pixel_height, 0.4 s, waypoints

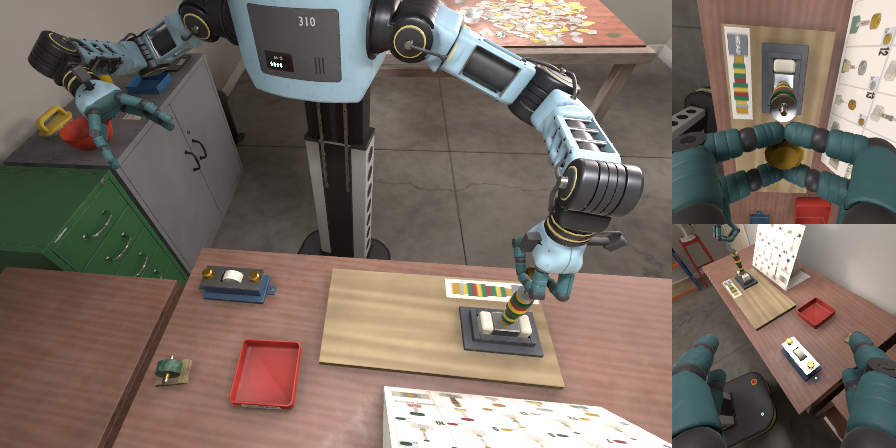R -414 391 568, 67 55 -50, -66 12 -74, 112, tips 19 -66 131, 19 66 131, -19 66 131, -19 -66 131. L 308 537 309, -1 100 -1, -7 -1 -100, 0, tips 19 7 108, 19 -7 108, -19 -6 109, -19 6 108. Base. Camera 775, -4 76 64, 100 6 0

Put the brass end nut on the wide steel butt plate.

R138139384 L538278242500497499500t500497498i500505496m500506496r500493495 B500500500
